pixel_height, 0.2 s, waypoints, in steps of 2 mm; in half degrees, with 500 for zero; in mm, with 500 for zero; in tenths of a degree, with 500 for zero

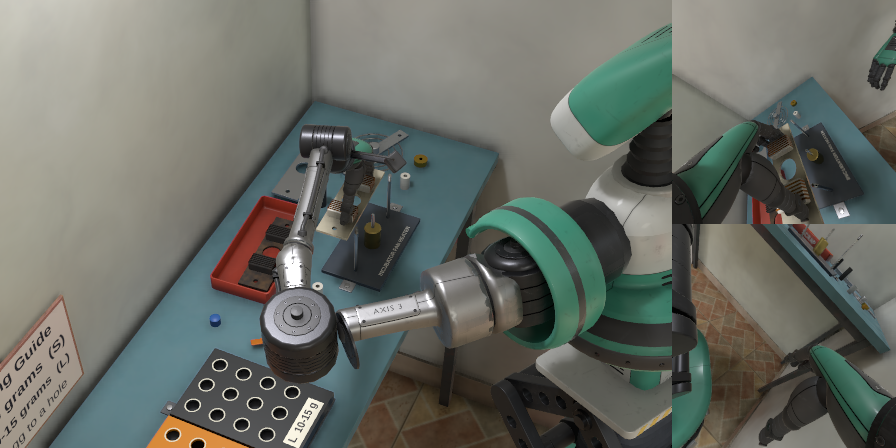R 466 1430 1321, 0 100 1, -99 0 17, 96, tips 15 -12 123, 21 106 124, 4 106 125, -12 107 122, -28 104 102. L 32 1166 1262, 0 100 2, -31 2 -95, 96, tips 15 12 123, 21 -104 125, 4 -104 125, -13 -105 122, -28 -97 106. Base. Camera 2123, 0 70 71, 100 0 0

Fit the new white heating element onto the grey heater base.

R586276346500501500500t500500500m500500500r500500500l500500500 L377184474500502499489t500452502i499525504m500516500r501506501l500499500 B500500500
